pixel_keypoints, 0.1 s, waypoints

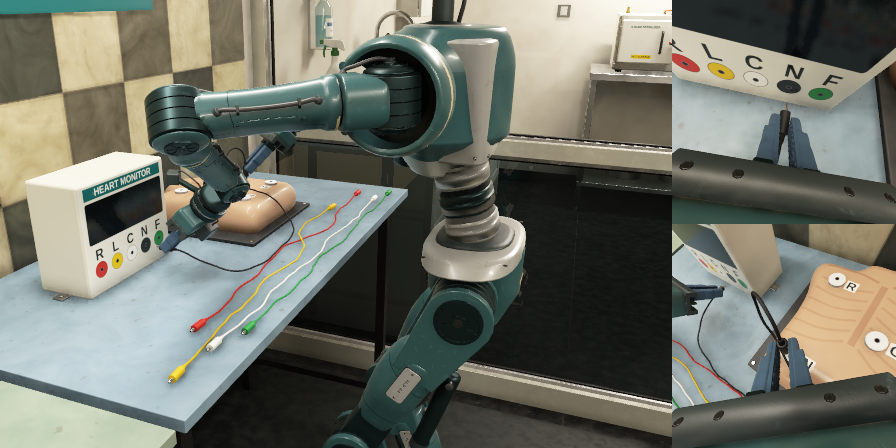R -203 -135 1462, -66 75 -5, -41 -31 86, 12. L -339 41 1269, -67 57 47, 36 -31 88, 12. Base. Camera 538, 1 -94 -35

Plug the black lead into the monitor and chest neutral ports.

R446368504414427508411424501 L362477503331525499326531507 B500500500
